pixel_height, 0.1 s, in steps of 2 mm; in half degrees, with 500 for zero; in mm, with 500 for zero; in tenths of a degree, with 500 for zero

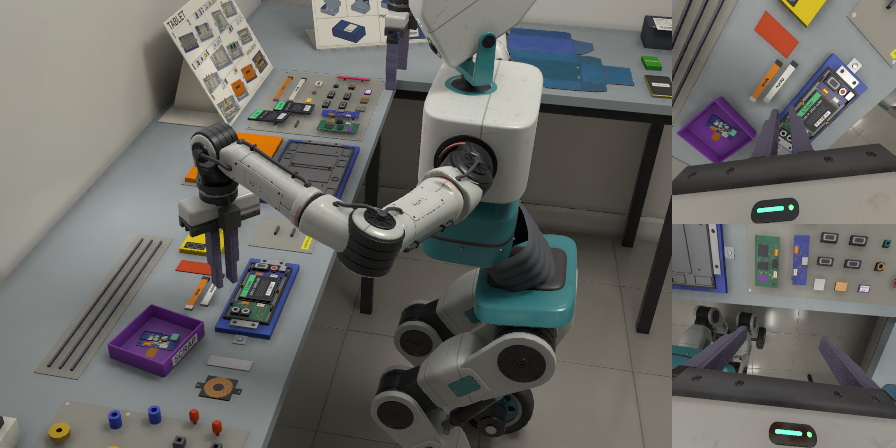R 162 762 1887, 0 100 0, 26 0 96, 128. L -182 846 1148, 0 100 0, 81 0 58, 17. Base. Camera 1726, 1 54 84, 100 -2 0

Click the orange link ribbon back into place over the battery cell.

R395073482 L216277440500518500500 B500500500
